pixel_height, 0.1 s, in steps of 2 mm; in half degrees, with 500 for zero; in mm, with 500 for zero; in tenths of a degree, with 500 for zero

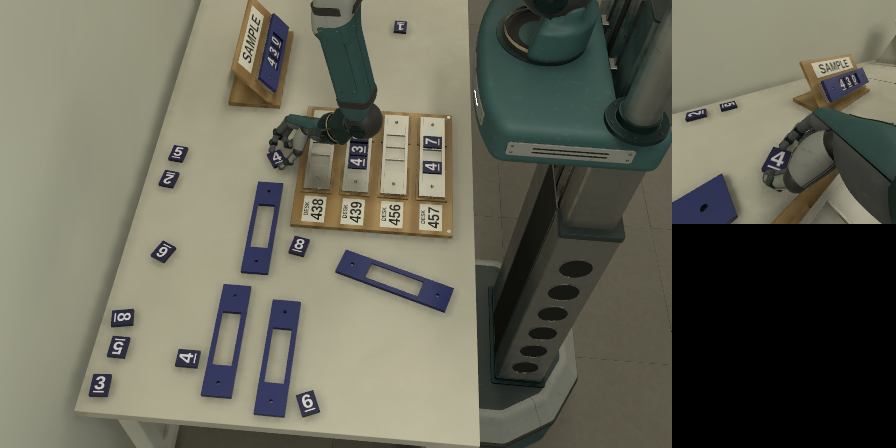R -123 1195 1036, -58 76 -29, -45 0 89, 23, tips 16 19 124, 16 70 125, 6 44 73. Base. Camera 1989, 0 81 58, 100 0 0

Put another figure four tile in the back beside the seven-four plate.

R277155396502498498485t499507499i500494499m500500497 B500500500
